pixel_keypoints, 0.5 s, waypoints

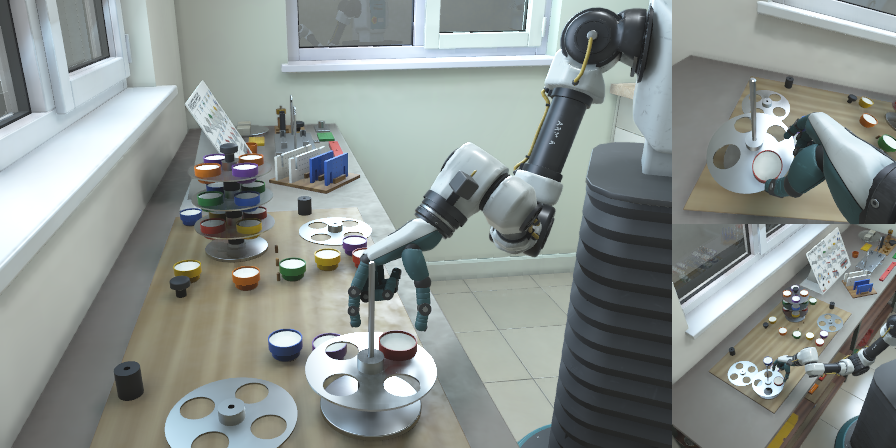R 68 125 772, -4 100 -6, -99 -4 12, 48, tips 15 4 125, 15 89 126, 6 44 71, -10 40 63, -22 39 57. Base. Camera 504, -1 -93 -36

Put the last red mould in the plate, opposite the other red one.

R500460595520574650479572646t500500500i500500500m499500504r500500503l500500502 B500500500
